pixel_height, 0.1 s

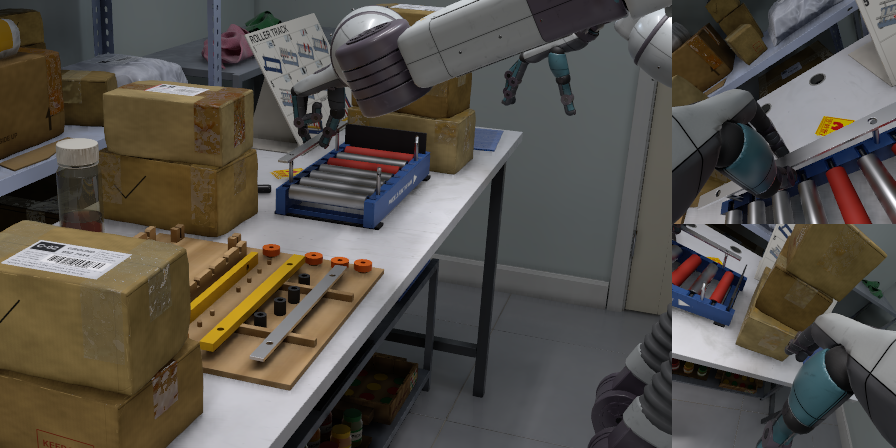R 447 450 2033, 0 100 0, -80 0 60, 119, tips 21 -14 152, 30 130 154, 6 130 155. L -25 504 1887, -3 100 2, 96 4 -27, 5, tips 22 -41 153, 24 -76 155, 9 -56 78. Base. Camera 617, 1 34 94, 100 -3 0

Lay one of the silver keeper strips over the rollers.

R538101167t500500500i500500500m500500500 L315138112500500500495t500491497i501509497m500500500 B500500500
